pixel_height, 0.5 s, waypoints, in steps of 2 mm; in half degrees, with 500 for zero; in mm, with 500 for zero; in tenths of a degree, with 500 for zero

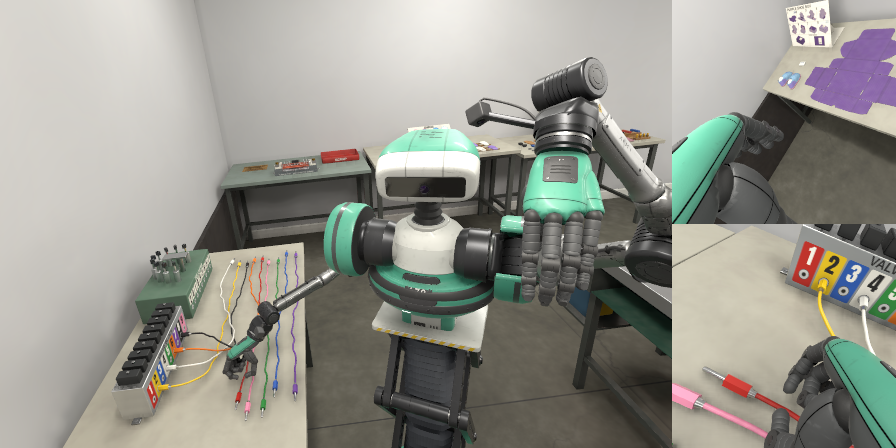R -374 919 942, 3 94 -34, -100 0 -10, 7, tips 18 31 107, 18 63 108, 6 43 74, -10 40 66, -21 39 60. L 222 266 427, 0 100 0, 42 0 91, 96, tips 15 12 123, 21 -106 124, 4 -106 125, -13 -107 122, -28 -104 102. Base. Camera 1766, -4 40 91, 100 9 0

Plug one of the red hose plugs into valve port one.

R240383421500502500499t500499500i500500500m500500500r500500500l501500500 L535265750 B500500500
